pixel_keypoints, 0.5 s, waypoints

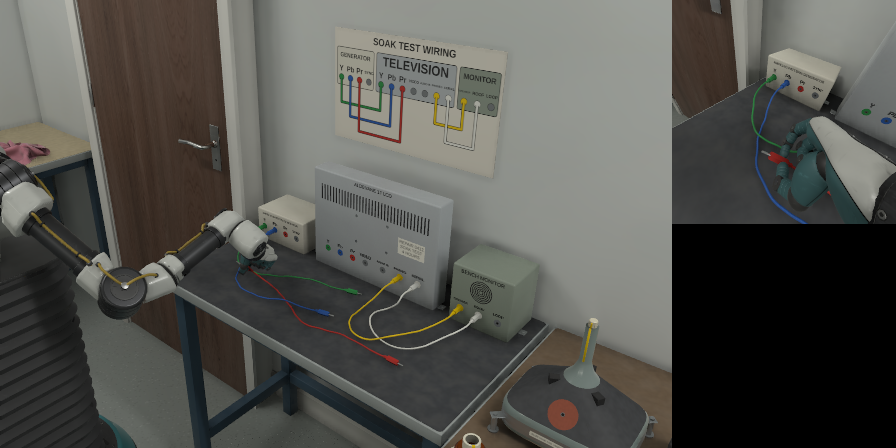R -238 125 1742, -36 71 61, 48 -42 77, 0, tips 18 35 106, 22 55 109, 7 44 62, -10 42 55, -22 41 51. Base. Camera 1703, 0 -90 -44

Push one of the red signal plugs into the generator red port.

R416518496406564502409561498t502511494i499488492m500501501r500500500l500501500 B500500500
